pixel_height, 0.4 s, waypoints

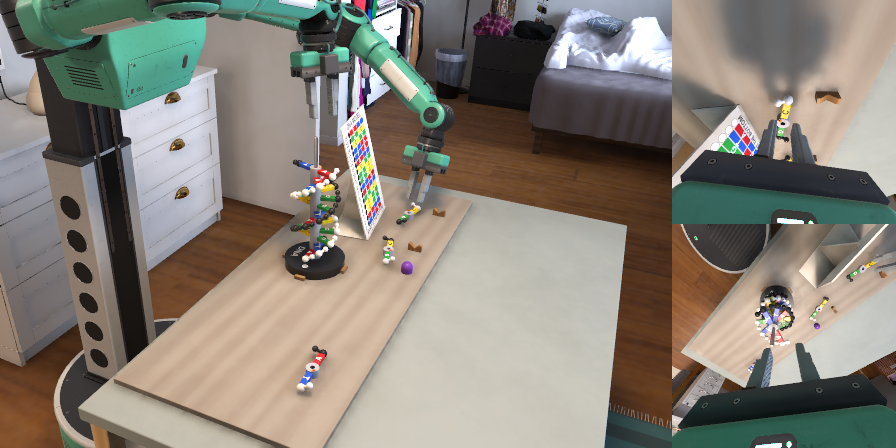R -15 407 1233, 8 99 -13, 84 0 55, 34. L 224 705 1463, -22 93 -30, 81 0 -59, 21. Base. Camera 770, 1 48 88, 100 -3 0

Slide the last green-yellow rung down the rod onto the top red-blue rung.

R371112359528533512500 L414195065 B500500500
